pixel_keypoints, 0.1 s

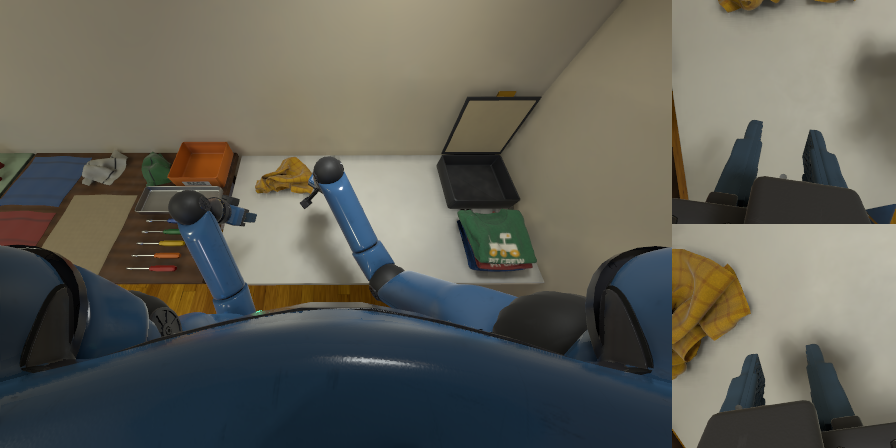R -44 -113 786, -11 8 99, 85 52 5, 37. L -281 -26 701, 14 4 99, 95 27 -15, 37. Base. Head 0 63. Camera 796, 0 -45 -89

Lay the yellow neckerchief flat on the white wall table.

R487437514479443512491458512 L381486495415494496399487496 B500500500
